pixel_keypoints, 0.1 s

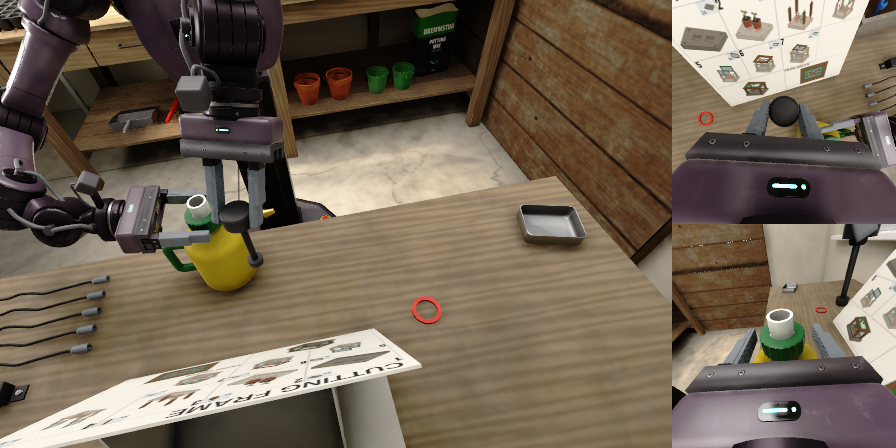R -223 -13 593, 98 -5 20, 17 75 -64, 80. L -126 -12 447, -4 94 34, -98 -10 17, 40. Base. Camera 1375, -6 -64 -76

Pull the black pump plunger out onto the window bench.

R281491492 L409373537396509528431514534 B500500500
